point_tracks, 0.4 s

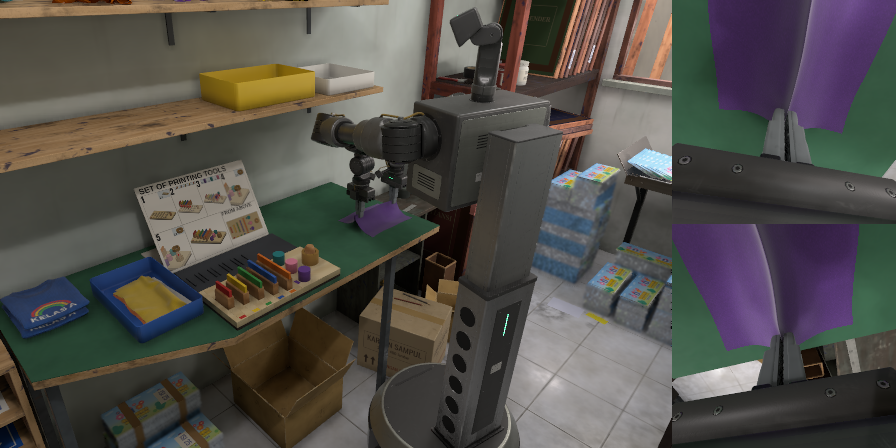R 239 -100 2053, -3 89 46, -69 -35 64, 3. L 94 -40 1929, -2 89 46, 69 35 -64, 2. Base. Camera 895, 2 -89 -46
0: (394.2, 172.5, 1.998)
1: (393.9, 200.1, 2.046)
2: (389.8, 198.3, 2.060)
10: (360.0, 185.0, 1.874)
11: (360.8, 213.9, 1.922)
12: (356.7, 212.1, 1.937)
base: (0.000, 0.000, 0.000)

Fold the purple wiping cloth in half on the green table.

0: (394.8, 161.9, 1.977)
1: (394.7, 190.1, 2.024)
2: (390.2, 188.3, 2.040)
10: (360.3, 173.9, 1.854)
11: (361.1, 203.7, 1.901)
12: (356.7, 201.7, 1.916)
